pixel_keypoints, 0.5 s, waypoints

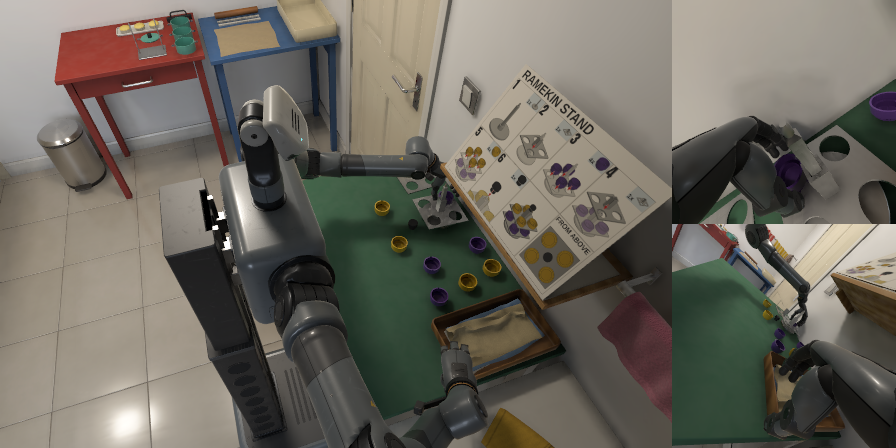R 274 358 1068, 16 44 89, 10 -90 43, 58, tips 17 10 124, 27 84 125, 6 84 124, -16 84 121. L 376 -102 1498, 9 73 68, -96 24 -13, 60, tips 17 -8 123, 27 -85 125, 6 -85 125, -16 -85 121. Base. Camera 1148, -1 -64 -77

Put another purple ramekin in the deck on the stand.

R615705500611744498611691501t500500500i500500500m500500500r500500500 L600399489585447489610438490t500500500i500500500m500500500r500500500 B500500500
